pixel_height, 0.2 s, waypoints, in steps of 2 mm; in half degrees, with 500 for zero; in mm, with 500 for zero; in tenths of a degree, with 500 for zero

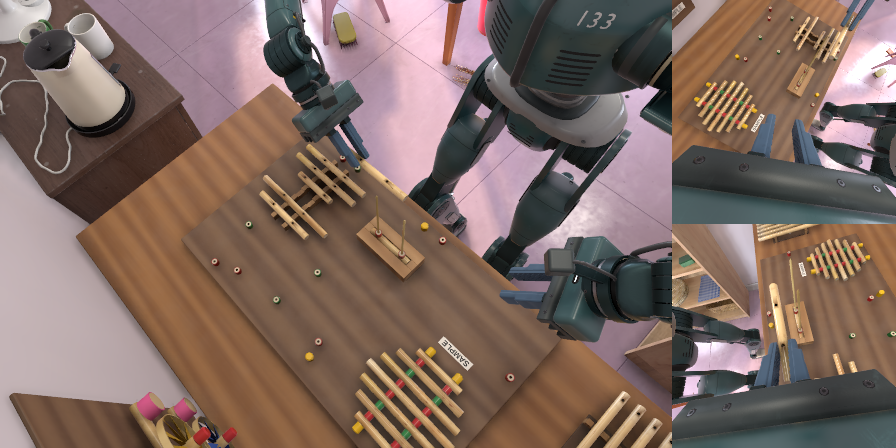R -34 690 441, 47 73 -49, -72 0 -69, 13. L 177 606 174, -50 82 28, 49 0 87, 25. Base. Camera 1721, -9 91 41, 99 10 0

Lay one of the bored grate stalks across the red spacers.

R368163525498502499487 L515285558500500501500 B499500500
